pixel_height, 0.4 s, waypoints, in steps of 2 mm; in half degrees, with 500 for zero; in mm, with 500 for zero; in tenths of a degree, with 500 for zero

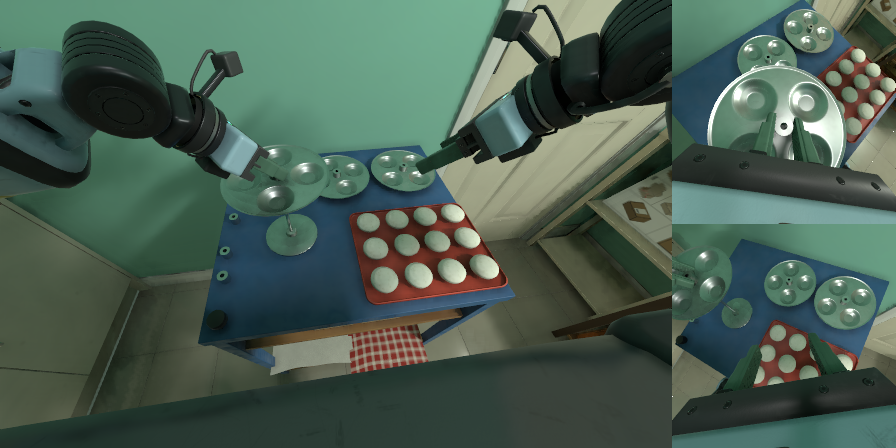R 161 214 302, -43 80 42, 70 0 71, 66. L -107 251 313, 43 80 42, 69 0 -72, 23. Base. Camera 1249, 0 79 61, 100 0 0

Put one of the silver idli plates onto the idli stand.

R437154518 L283206451500501500477 B500500500
